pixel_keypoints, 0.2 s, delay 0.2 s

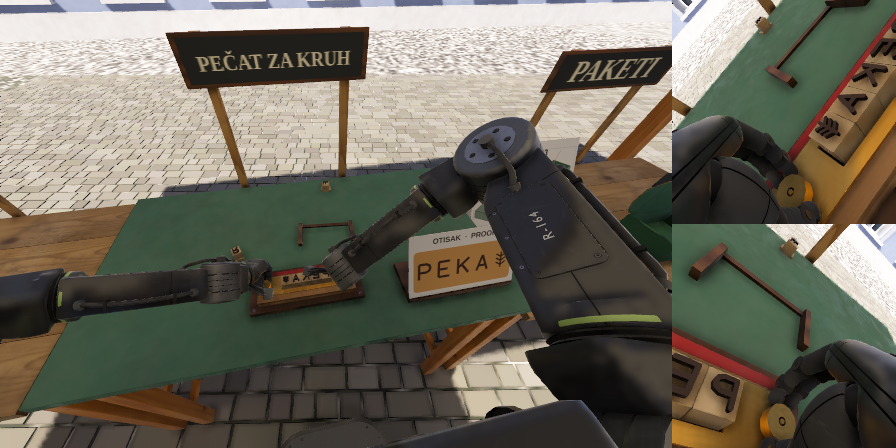R 21 131 658, 1 69 72, 16 -72 68, 25, tips 9 22 104, 21 56 104, 6 62 105, -8 33 51, -18 33 46. L -186 159 630, 0 70 72, -9 71 -70, 25, tips 20 -23 103, 20 -60 105, 5 -61 105, -8 -33 51, -18 -33 46. Base. Camera 613, 0 -69 -73

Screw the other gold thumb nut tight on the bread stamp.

R509530500513577510503566489t503500501i499499501m500495501r499500505l500500504 L418548501436599504425579499t492504501i500504500m500503500r500500505l500500504 B500500500
